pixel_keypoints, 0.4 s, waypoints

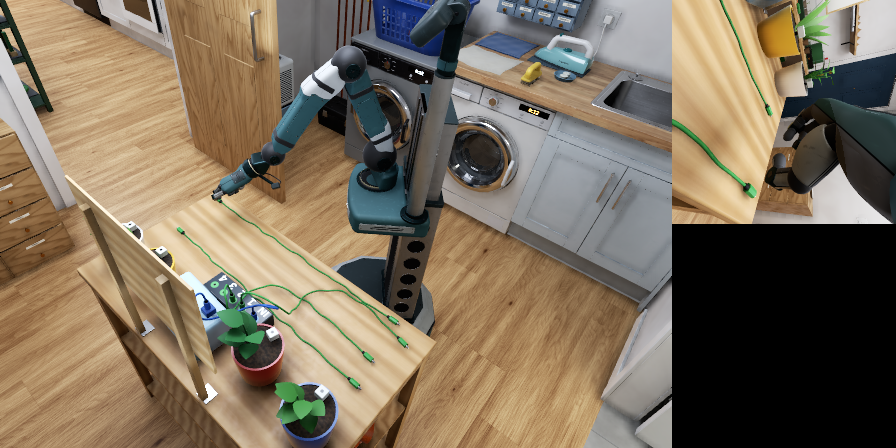R -375 -91 1470, -52 38 77, -69 34 -64, 14, tips 17 27 106, 18 67 108, 6 44 75. Base. Camera 1038, 4 -73 -69

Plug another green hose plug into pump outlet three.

R397445549387457547382462553t500499500i500500500m499500500
